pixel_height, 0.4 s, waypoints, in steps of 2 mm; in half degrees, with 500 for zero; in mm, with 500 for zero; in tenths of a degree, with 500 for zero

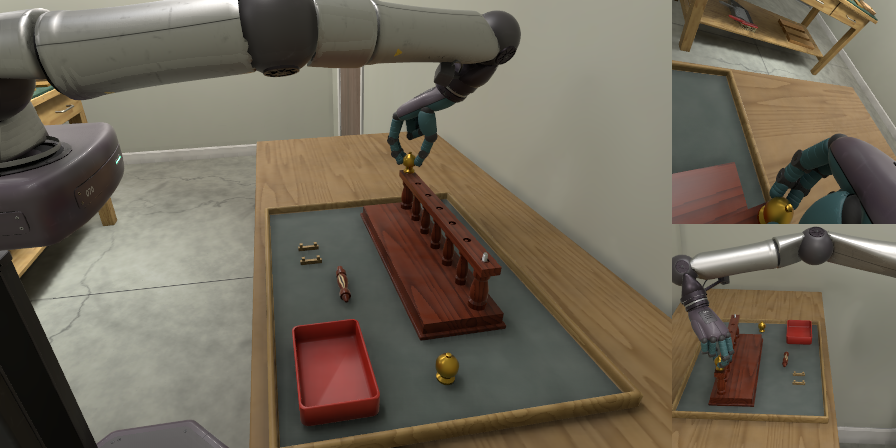R 134 273 747, 0 100 0, -80 0 61, 17, tips 15 33 123, 23 66 125, 5 66 124, -10 43 56, -22 42 51. Base. Camera 1265, -1 48 88, 100 2 0

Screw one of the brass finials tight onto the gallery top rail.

R410158495500591499485t502520492i499489497m500490497r500500500l501500500
